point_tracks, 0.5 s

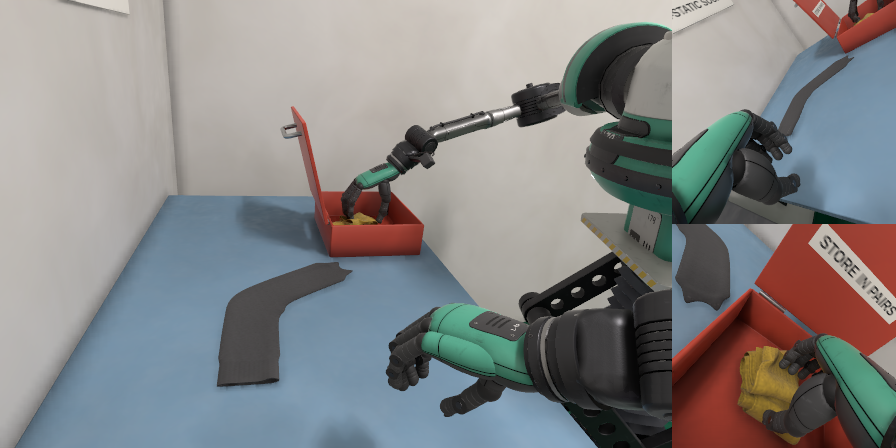R 70 -17 1043, -15 93 35, -97 -8 -23, 56, tips 15 11 125, 21 82 125, 4 82 126, -12 83 122, -28 84 109. L 98 161 430, -29 76 57, 61 61 -50, 26, tips 15 -26 125, 21 -67 125, 4 -67 125, -13 -67 122, -28 -69 109. Base. Camera 418, 6 -93 -37
0: (373.4, 167.5, 1.001)
1: (379.1, 217.0, 1.051)
2: (349.1, 214.5, 1.034)
3: (0.015, 0.011, 0.125)
4: (0.021, 0.082, 0.125)
5: (0.004, 0.082, 0.126)
6: (-0.012, 0.083, 0.122)
7: (-0.028, 0.084, 0.109)
10: (495.0, 305.8, 0.361)
11: (451.4, 403.9, 0.418)
12: (417.9, 367.0, 0.441)
13: (0.015, -0.026, 0.125)
14: (0.021, -0.067, 0.125)
15: (0.004, -0.067, 0.125)
16: (-0.013, -0.067, 0.122)
17: (-0.028, -0.069, 0.109)
base: (0.000, 0.000, 0.000)

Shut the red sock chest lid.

0: (376.3, 161.6, 0.996)
1: (381.8, 211.6, 1.046)
2: (351.8, 209.0, 1.029)
3: (0.015, 0.012, 0.125)
4: (0.021, 0.082, 0.126)
10: (494.9, 305.7, 0.361)
11: (451.3, 403.8, 0.418)
12: (417.8, 367.0, 0.441)
15: (0.004, -0.068, 0.125)
